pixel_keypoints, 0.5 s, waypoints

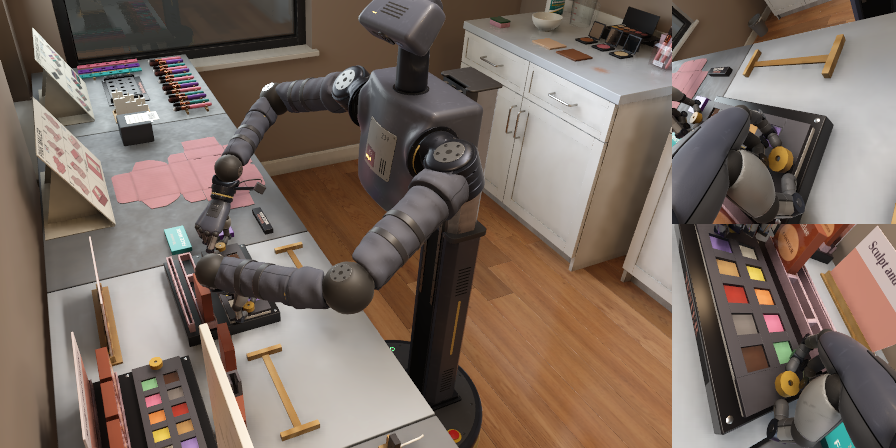R -309 72 1630, -1 82 57, -36 53 -77, 20, tips 15 23 107, 18 69 107, 7 45 63, -10 43 56, -22 42 51. L -206 206 1436, 0 83 56, -30 53 -79, 20, tips 18 -23 106, 17 -71 107, 7 -45 63, -10 -42 56, -22 -41 51. Base. Camera 1019, 1 -83 -56

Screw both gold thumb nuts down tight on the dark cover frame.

R380484499383535497386545501t500501500i499500500m500499503r500499502l501499501 L408570500413636502409624497t500500500i500500500m500500501r500500501l501501501
